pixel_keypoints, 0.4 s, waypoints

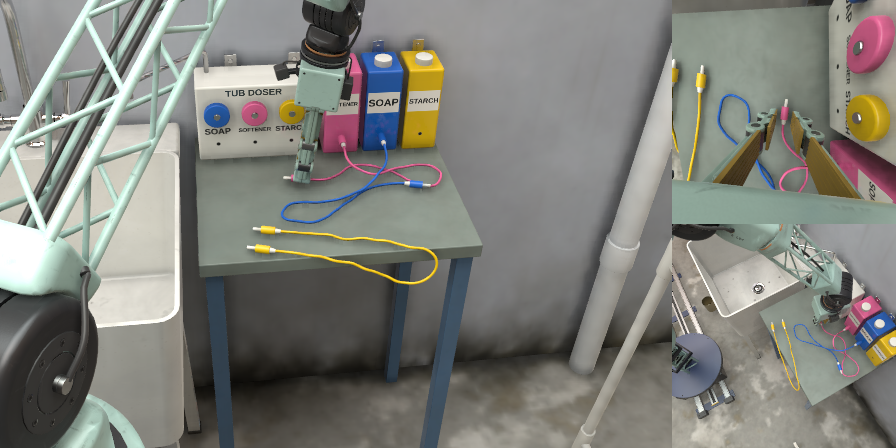R -64 -115 1581, -18 78 60, 4 -61 79, 30. Base. Camera 926, 4 -79 -62

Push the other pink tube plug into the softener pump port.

R479344505468431505470410505 B500500500
